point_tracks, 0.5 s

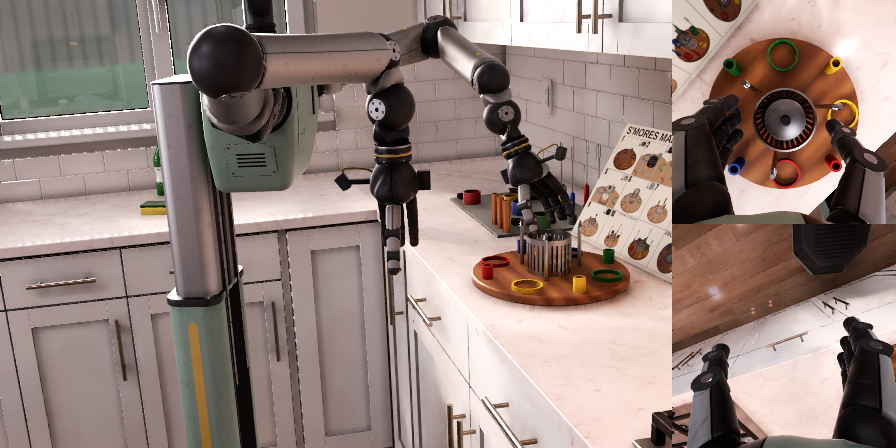R 100 43 1303, 6 96 26, 15 -26 95, 126, tips 0 -75 145, 23 74 147, 0 74 147, -23 74 147. L 436 -8 1652, 40 92 -3, -64 25 -73, 100, tips 0 60 145, 23 -58 147, 0 -58 147, -23 -58 147. Base. Camera 573, -7 -96 -26
0: (393.0, 177.1, 1.272)
1: (392.8, 263.3, 1.234)
2: (399.6, 236.8, 1.373)
3: (0.000, -0.075, 0.145)
4: (0.023, 0.074, 0.147)
5: (0.000, 0.074, 0.147)
6: (-0.023, 0.074, 0.147)
10: (523.3, 165.7, 1.656)
11: (533.5, 226.3, 1.609)
12: (559.3, 212.0, 1.696)
13: (0.000, 0.060, 0.145)
14: (0.023, -0.058, 0.147)
15: (0.000, -0.058, 0.147)
16: (-0.023, -0.058, 0.147)
base: (0.000, 0.000, 0.000)

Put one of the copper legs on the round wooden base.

0: (392.9, 177.0, 1.273)
1: (392.7, 263.2, 1.233)
2: (399.5, 236.9, 1.373)
10: (523.1, 165.8, 1.656)
11: (530.5, 228.1, 1.599)
12: (561.7, 210.6, 1.705)
13: (0.000, 0.072, 0.146)
14: (0.023, -0.097, 0.134)
15: (0.000, -0.073, 0.147)
16: (-0.023, -0.100, 0.132)
